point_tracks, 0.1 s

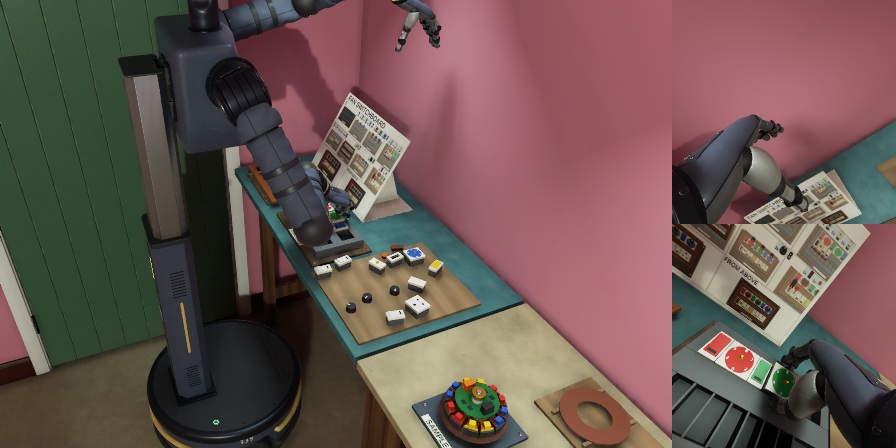R -3 -20 1773, -3 79 61, 90 -25 36, 40, tips 15 18 124, 23 73 126, 7 73 125, -10 43 56, -22 42 51. L 222 -484 1552, -3 82 57, -91 21 -35, 96, tips 15 12 123, 21 -106 124, 4 -106 125, -13 -107 122, -28 -104 102. Base. Camera 1853, 3 -82 -57
0: (335.1, 184.4, 1.700)
1: (325.3, 218.9, 1.762)
2: (342.7, 214.2, 1.784)
3: (0.015, 0.018, 0.124)
4: (0.023, 0.073, 0.126)
5: (0.007, 0.073, 0.125)
6: (-0.010, 0.043, 0.056)
7: (-0.022, 0.042, 0.051)
10: (422.0, -2.0, 1.484)
11: (398.1, 46.4, 1.532)
12: (435.0, 42.1, 1.573)
13: (0.015, 0.012, 0.123)
14: (0.021, -0.106, 0.124)
15: (0.004, -0.106, 0.125)
16: (-0.013, -0.107, 0.122)
17: (-0.028, -0.104, 0.102)
base: (0.000, 0.000, 0.000)

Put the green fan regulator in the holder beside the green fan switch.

0: (335.2, 184.1, 1.700)
1: (324.7, 218.9, 1.762)
2: (343.6, 213.7, 1.785)
3: (0.015, 0.015, 0.124)
4: (0.023, 0.077, 0.126)
5: (0.007, 0.077, 0.125)
7: (-0.021, 0.041, 0.051)
